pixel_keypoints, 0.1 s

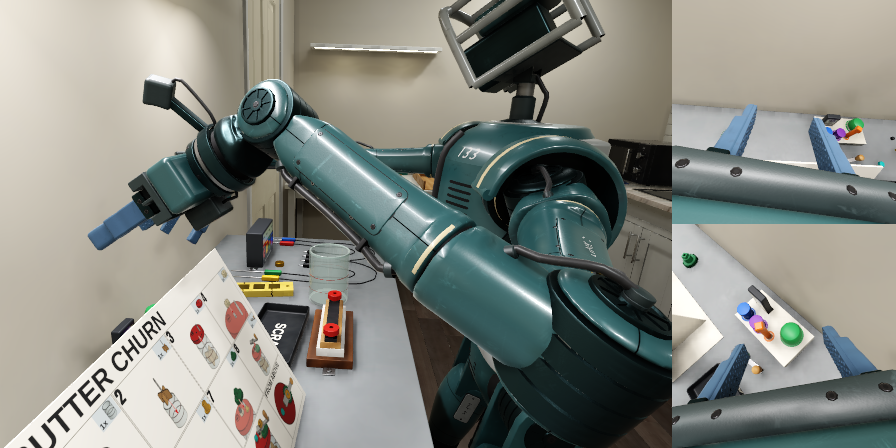R -327 17 878, -43 85 -30, -80 -20 56, 85. L -226 3 454, -83 47 30, 19 -27 95, 61. Base. Camera 499, 4 -96 -28

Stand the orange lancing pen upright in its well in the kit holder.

R374439512360518511329501514 L373419500 B500500500
